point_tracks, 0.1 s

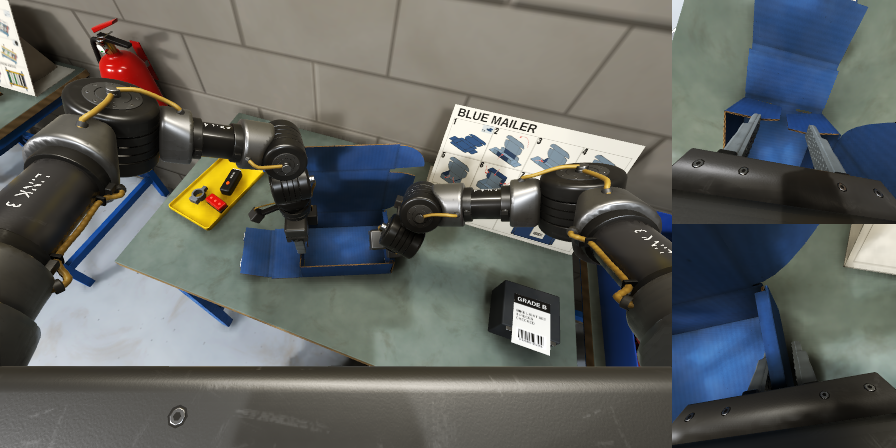R 138 44 822, 2 9 100, 100 -7 -1, 23. L -86 32 760, 1 53 85, -4 -85 53, 63. Base. Head 0 58. Camera 744, 0 -53 -85
0: (393.5, 237.2, 0.703)
1: (377.8, 239.8, 0.822)
2: (393.7, 238.8, 0.822)
10: (294.9, 208.4, 0.659)
11: (301.1, 221.7, 0.782)
12: (300.6, 250.5, 0.739)
base: (0.000, 0.000, 0.000)
head: (0.001, 1.013)

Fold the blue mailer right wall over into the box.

0: (393.3, 241.0, 0.715)
1: (378.0, 240.6, 0.835)
2: (393.6, 239.5, 0.835)
10: (293.9, 207.3, 0.653)
11: (300.0, 220.7, 0.777)
12: (299.3, 250.1, 0.732)
